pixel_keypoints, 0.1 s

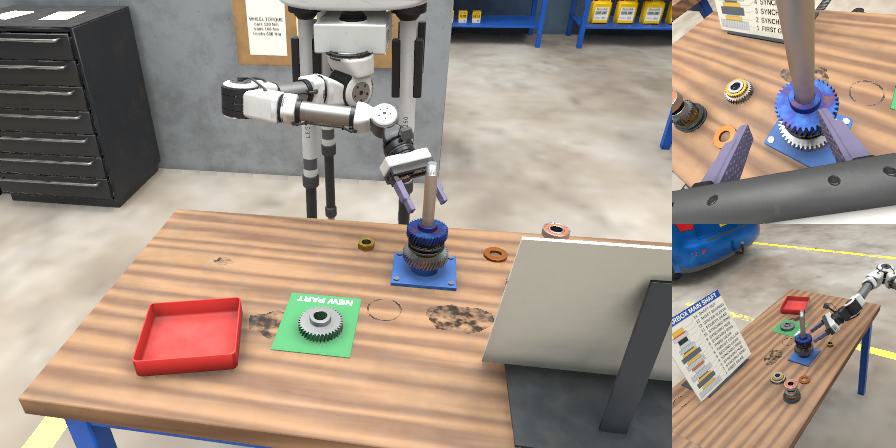R 197 -47 1183, 38 86 -33, -89 25 -38, 73. Base. Camera 726, -2 -85 -52

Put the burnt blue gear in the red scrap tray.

R564411477604474475567489476 B500500500
